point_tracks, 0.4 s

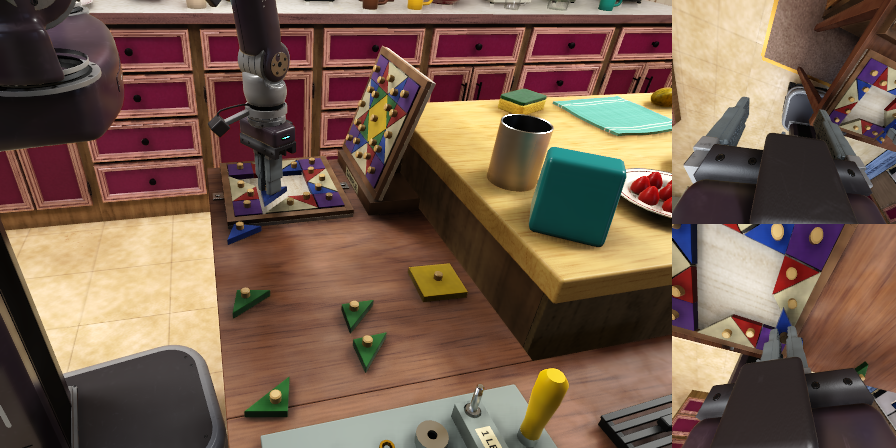R -122 -72 881, -4 84 55, 73 40 -56, 12. L -188 -383 1109, -4 83 56, 42 52 -75, 94. Base. Camera 502, 5 -83 -55
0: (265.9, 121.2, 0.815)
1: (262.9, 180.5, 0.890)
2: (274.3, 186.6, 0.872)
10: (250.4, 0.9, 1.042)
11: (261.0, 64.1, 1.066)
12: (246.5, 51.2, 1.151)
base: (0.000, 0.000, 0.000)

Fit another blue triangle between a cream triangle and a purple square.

0: (265.5, 118.6, 0.833)
1: (264.7, 177.8, 0.904)
2: (271.6, 181.6, 0.893)
10: (250.3, 0.8, 1.042)
11: (260.9, 64.1, 1.066)
12: (246.5, 51.1, 1.151)
